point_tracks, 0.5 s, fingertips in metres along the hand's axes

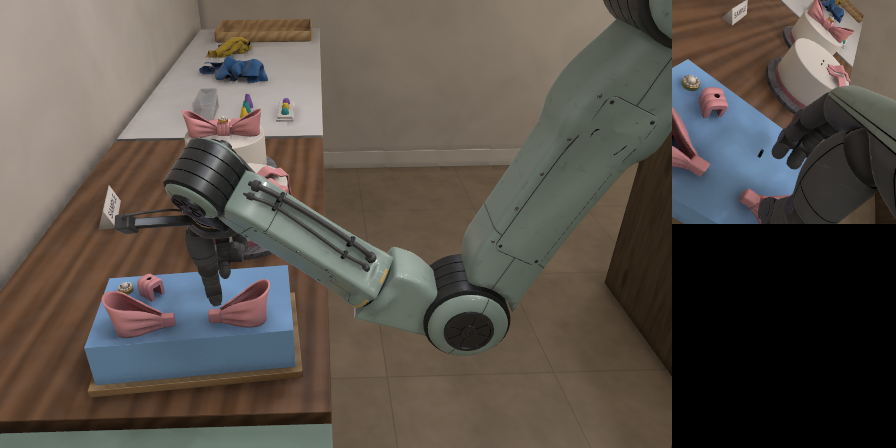R -177 84 852, 1 85 52, -13 -52 85, 43, tips 20 25 148, 31 87 150, 8 87 150, -14 48 80. Base. Camera 1523, -1 -86 -51
0: (205.1, 209.4, 0.789)
1: (214.2, 292.9, 0.825)
2: (216.0, 267.2, 0.879)
3 thumb: (0.020, 0.025, 0.148)
4 index: (0.031, 0.087, 0.150)
5 middle: (0.008, 0.087, 0.150)
6 ring: (-0.014, 0.048, 0.080)
base: (0.000, 0.000, 0.000)

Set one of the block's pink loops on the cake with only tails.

0: (203.6, 217.4, 0.783)
1: (212.4, 301.6, 0.818)
2: (215.0, 275.1, 0.872)
